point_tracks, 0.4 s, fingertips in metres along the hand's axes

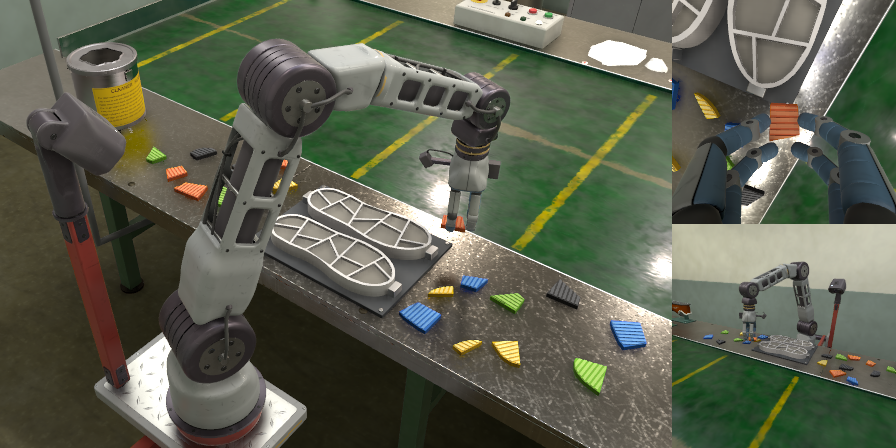R 239 -10 1302, -1 78 62, 21 -61 77, 29, tips 18 -22 147, 18 23 147, -18 15 144, -18 -15 144. Camera 879, 2 -78 -62
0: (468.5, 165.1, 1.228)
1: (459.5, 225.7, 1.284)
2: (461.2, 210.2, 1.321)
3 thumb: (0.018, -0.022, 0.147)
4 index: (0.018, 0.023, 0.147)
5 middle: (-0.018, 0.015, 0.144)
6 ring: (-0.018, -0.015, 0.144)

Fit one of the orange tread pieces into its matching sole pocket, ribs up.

0: (419.9, 157.4, 1.248)
1: (410.2, 214.5, 1.311)
2: (417.8, 205.4, 1.334)
3 thumb: (0.018, -0.016, 0.145)
4 index: (0.018, 0.015, 0.144)
6 ring: (-0.018, -0.014, 0.144)
